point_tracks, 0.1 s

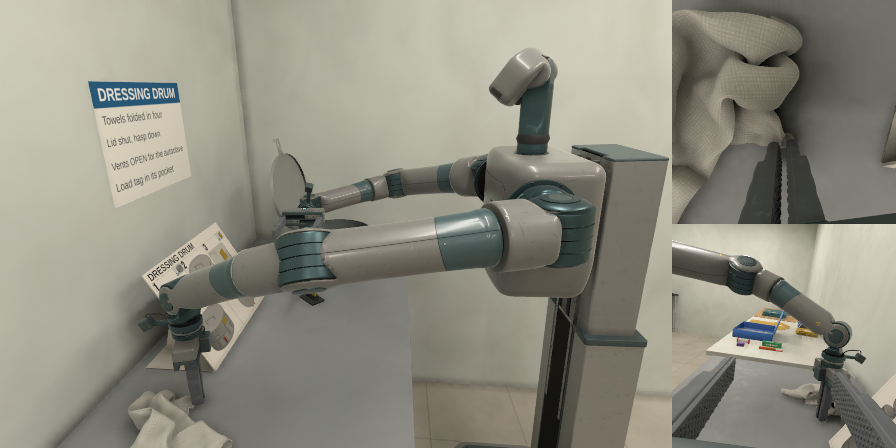R -122 26 1199, -14 34 -93, -99 0 15, 100. L -316 395 954, 4 95 30, -17 -29 94, 7. Base. Camera 667, -4 -95 -31
0: (301.5, 218.1, 1.310)
1: (313.0, 232.1, 1.190)
2: (272.5, 231.8, 1.207)
10: (189.7, 350.4, 0.917)
11: (197.9, 391.5, 0.966)
12: (196.2, 399.5, 0.941)
base: (0.000, 0.000, 0.000)

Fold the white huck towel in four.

0: (301.5, 218.1, 1.310)
1: (313.0, 232.0, 1.190)
2: (272.5, 231.8, 1.207)
10: (189.5, 349.4, 0.916)
11: (197.9, 390.6, 0.965)
12: (196.2, 398.4, 0.940)
